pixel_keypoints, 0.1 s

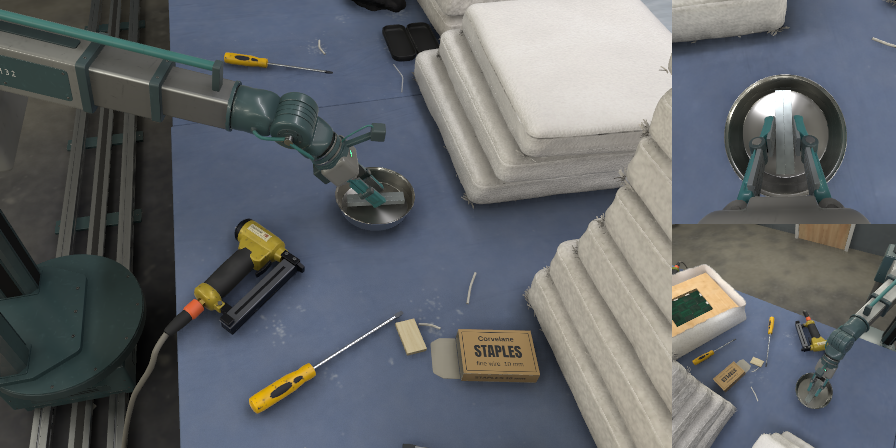R 73 -58 1098, 62 49 62, 6 75 -66, 21. Camera 834, 0 -66 -75

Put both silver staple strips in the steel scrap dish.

R498405506537452500538463512
